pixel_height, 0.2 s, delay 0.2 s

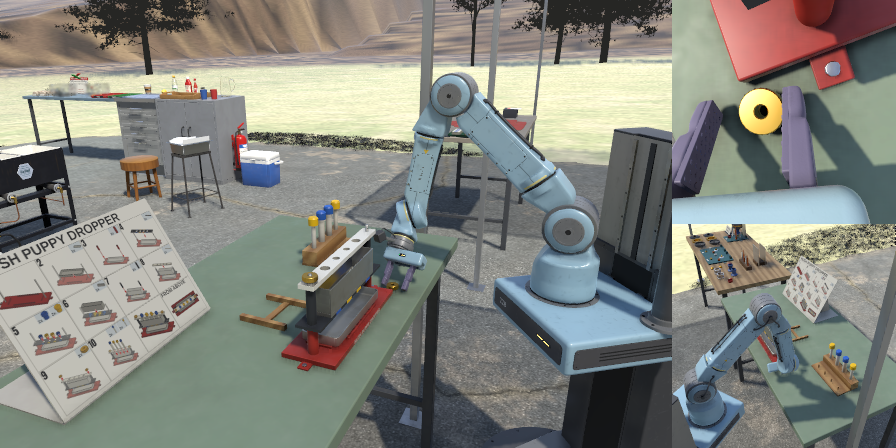R 119 577 1195, -38 74 -55, -83 -1 56, 45. Camera 596, -1 33 94, 100 2 0

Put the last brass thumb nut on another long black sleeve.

R386280018500500500474
